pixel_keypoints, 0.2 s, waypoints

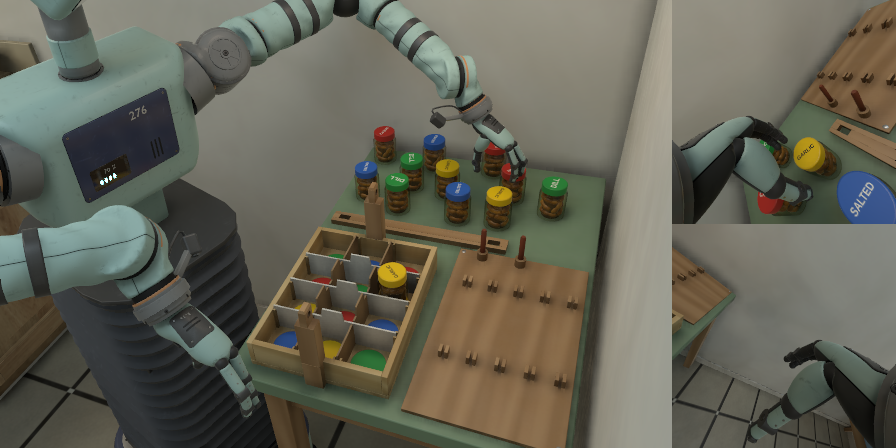R -134 189 728, 9 78 62, 75 36 -56, 81, tips 13 -10 103, 18 89 104, 3 90 105. L 312 -102 1195, 8 78 62, -84 -28 47, 61, tips 13 -3 105, 18 -76 105, 3 -77 105. Base. Camera 1624, -9 -78 -62

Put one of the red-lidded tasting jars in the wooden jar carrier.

R365632500362704500416767500 L675326523649400520692411523t500500500i500500500m500500500 B500500500
